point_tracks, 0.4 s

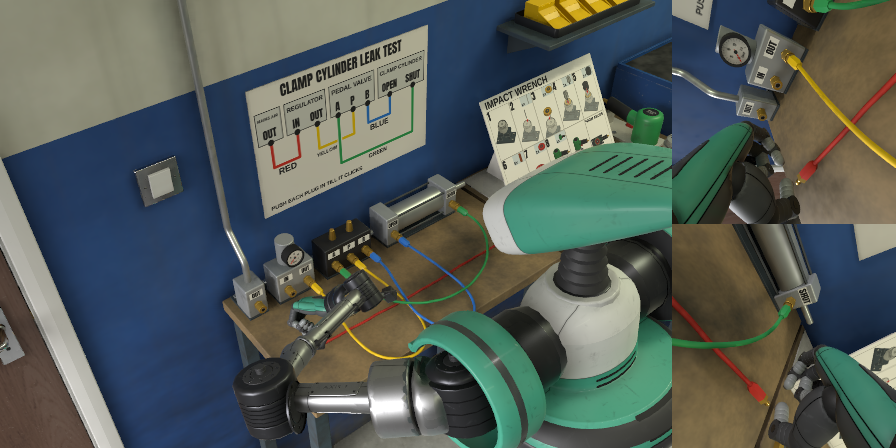R 444 -4 1720, 43 50 75, -58 -48 66, 8, tips 17 31 106, 18 64 108, 6 43 74, -10 40 66, -21 40 59. L -61 245 1459, -33 87 36, 57 48 -66, 8, tips 18 -31 106, 18 -64 108, 6 -43 74, -10 -41 65, -22 -39 59. Base. Camera 1139, -6 -78 -62
0: (503.3, 195.5, 1.630)
1: (519.8, 224.0, 1.711)
2: (511.4, 218.7, 1.729)
3: (0.017, 0.031, 0.106)
4: (0.018, 0.064, 0.108)
5: (0.006, 0.043, 0.074)
6: (-0.010, 0.040, 0.066)
7: (-0.021, 0.040, 0.059)
10: (324.3, 292.2, 1.417)
11: (309.4, 344.4, 1.450)
12: (302.2, 336.5, 1.469)
13: (0.018, -0.031, 0.106)
14: (0.018, -0.064, 0.108)
15: (0.006, -0.043, 0.074)
16: (-0.010, -0.041, 0.065)
17: (-0.022, -0.039, 0.059)
base: (0.000, 0.000, 0.000)

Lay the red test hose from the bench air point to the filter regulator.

0: (495.7, 205.0, 1.638)
1: (512.6, 233.1, 1.719)
2: (504.3, 227.5, 1.737)
3: (0.018, 0.030, 0.106)
4: (0.018, 0.064, 0.107)
6: (-0.010, 0.041, 0.066)
7: (-0.021, 0.039, 0.059)
10: (330.1, 295.6, 1.439)
11: (315.1, 346.8, 1.473)
12: (307.9, 339.0, 1.491)
13: (0.018, -0.030, 0.106)
14: (0.017, -0.064, 0.108)
16: (-0.010, -0.041, 0.066)
17: (-0.021, -0.040, 0.059)
